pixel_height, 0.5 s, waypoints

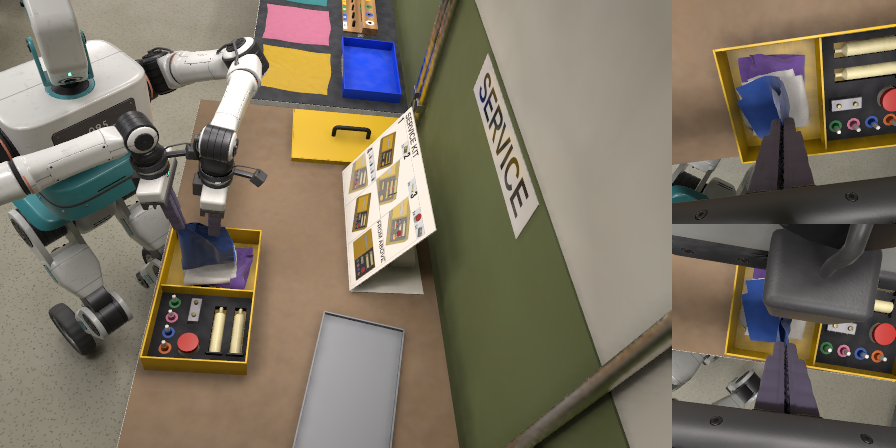R -225 934 737, 19 98 1, 2 0 -100, 2. L -148 949 740, -7 100 0, 2 0 -100, 2. Base. Camera 1131, 10 77 63, 99 -13 0

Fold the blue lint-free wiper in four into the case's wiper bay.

R176238170500500500499 L213244156500500500498 B500500500
